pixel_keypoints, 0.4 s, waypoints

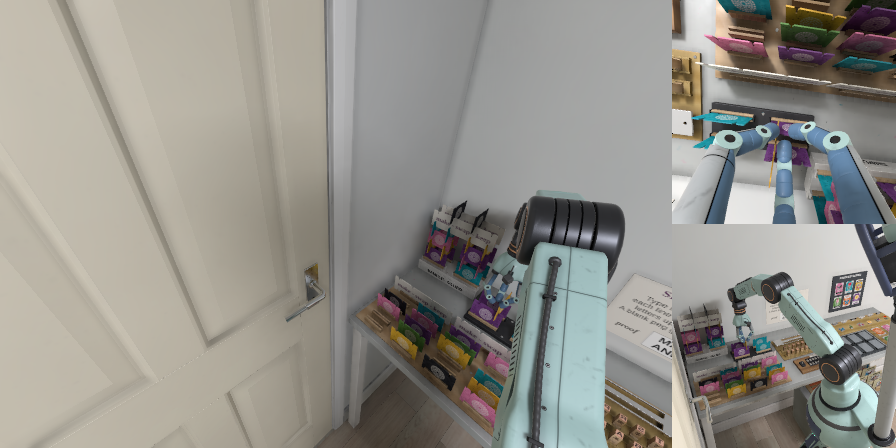R 464 217 783, -12 90 41, -33 -43 84, 13, tips 0 -15 146, 12 8 147, -12 8 147. Base. Camera 744, 0 -84 -55

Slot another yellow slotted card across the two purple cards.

R663576463650632476647623469t500499500i500500500m501500500
